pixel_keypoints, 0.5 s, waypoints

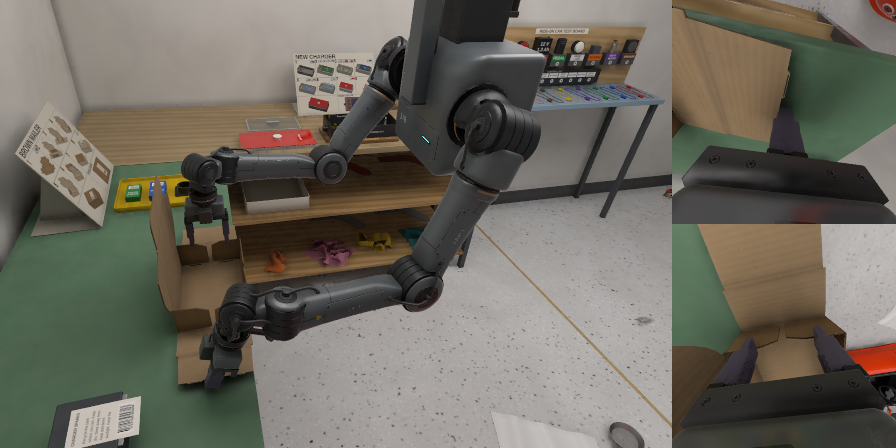R -344 39 1204, -5 82 56, 97 -10 23, 79. L -252 322 909, -37 81 45, 26 56 -79, 0. Base. Camera 1632, 5 -82 -56

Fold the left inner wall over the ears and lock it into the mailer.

R371469507356528506396521508 L390628483375697484375686484 B500500500
